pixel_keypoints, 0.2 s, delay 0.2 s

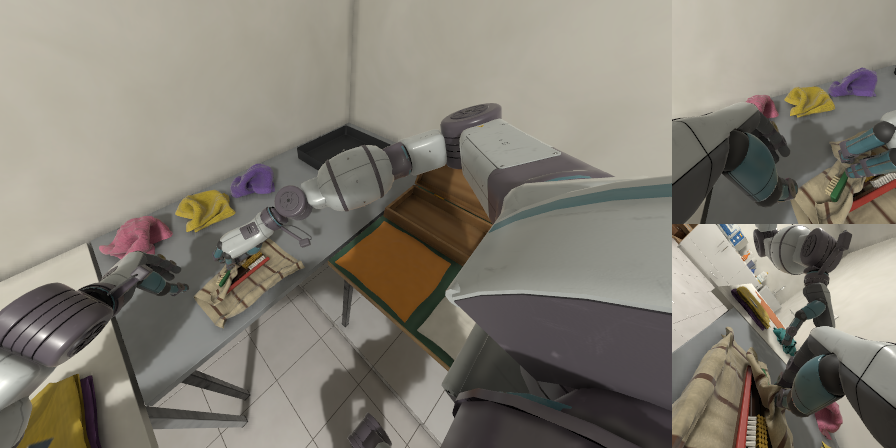R -295 107 631, -55 55 63, -67 17 -73, 0, tips 21 47 154, 30 63 155, 6 59 154. L -394 136 551, 22 38 90, 71 57 -42, 36, tips 21 -30 154, 30 -86 155, 6 -86 154. Base. Head -45 48. Camera 1408, 0 -67 -74

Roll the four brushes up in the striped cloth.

R407523500t503522492i499485494m500495497 L312572526366590532348573523t500500500 B500500500
